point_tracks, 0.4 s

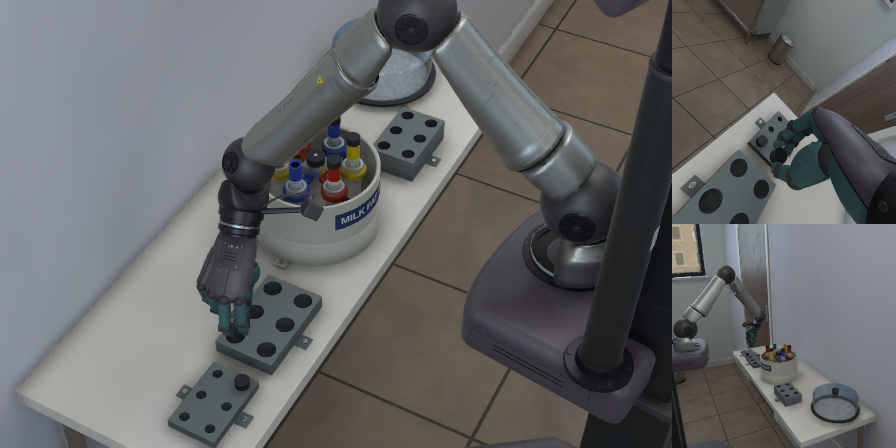R -140 141 1634, -1 71 70, -26 68 -69, 15, tips 14 30 124, 25 61 126, 6 60 125, -9 41 57, -21 40 52. Base. Camera 1365, 0 -71 -71
0: (235.6, 262.7, 1.550)
1: (244.1, 309.7, 1.646)
2: (236.4, 327.4, 1.622)
3: (0.014, 0.030, 0.124)
4: (0.025, 0.061, 0.126)
5: (0.006, 0.060, 0.125)
6: (-0.009, 0.041, 0.057)
7: (-0.021, 0.040, 0.052)
base: (0.000, 0.000, 0.000)

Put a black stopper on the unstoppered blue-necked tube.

0: (257.7, 184.3, 1.587)
1: (265.2, 238.6, 1.678)
2: (258.1, 246.9, 1.666)
3: (0.016, 0.043, 0.121)
4: (0.023, 0.052, 0.123)
5: (0.006, 0.056, 0.123)
6: (-0.010, 0.043, 0.056)
7: (-0.021, 0.041, 0.051)
